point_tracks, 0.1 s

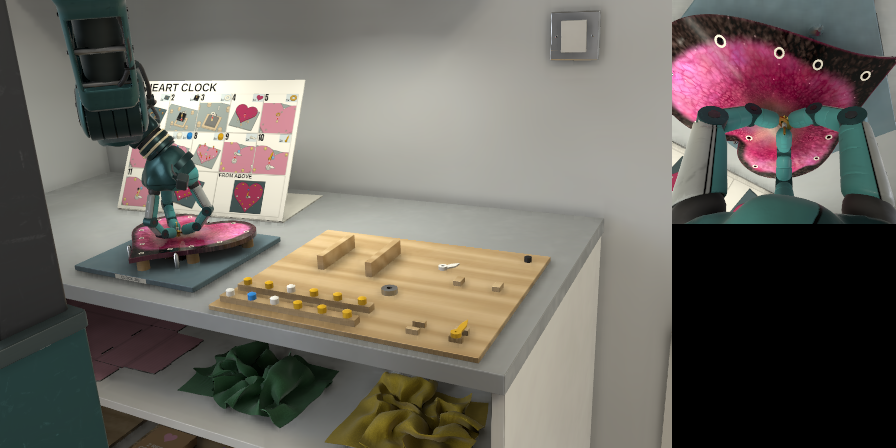R -283 20 1298, 7 94 32, -100 4 8, 13, tips 0 -15 135, 13 7 136, -12 7 135. Base. Camera 1314, -7 -95 -32
0: (168.0, 169.5, 1.259)
1: (186.4, 233.8, 1.297)
2: (168.5, 234.6, 1.299)
3: (0.000, -0.015, 0.135)
4: (0.013, 0.007, 0.136)
5: (-0.012, 0.007, 0.135)
base: (0.000, 0.000, 0.000)

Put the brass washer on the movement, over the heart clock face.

0: (168.1, 169.7, 1.259)
1: (186.2, 234.1, 1.296)
2: (168.6, 234.9, 1.298)
3: (0.000, -0.016, 0.135)
4: (0.013, 0.007, 0.135)
5: (-0.013, 0.007, 0.135)
